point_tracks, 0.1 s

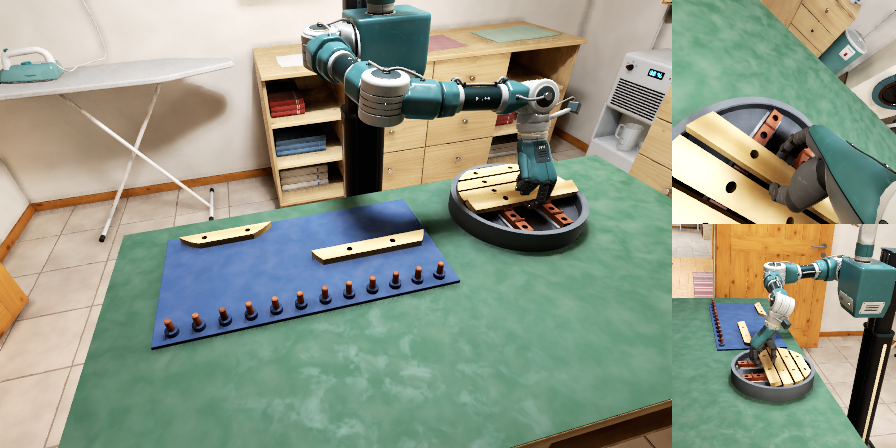R 446 -70 907, -4 60 80, 24 78 -57, 31, tips 15 22 124, 24 68 126, 6 68 125, -10 42 56, -22 42 51. Base. Camera 586, -4 -79 -61
0: (549.8, 155.7, 0.811)
1: (519.3, 185.5, 0.922)
2: (530.6, 201.5, 0.893)
3: (0.015, 0.022, 0.124)
4: (0.024, 0.068, 0.126)
5: (0.006, 0.068, 0.125)
6: (-0.010, 0.042, 0.056)
7: (-0.022, 0.042, 0.051)
base: (0.000, 0.000, 0.000)

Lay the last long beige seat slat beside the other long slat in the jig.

0: (549.6, 156.4, 0.812)
1: (520.7, 188.3, 0.919)
2: (528.9, 199.8, 0.898)
3: (0.017, 0.040, 0.121)
4: (0.023, 0.059, 0.123)
5: (0.006, 0.060, 0.123)
6: (-0.011, 0.042, 0.056)
7: (-0.021, 0.041, 0.051)
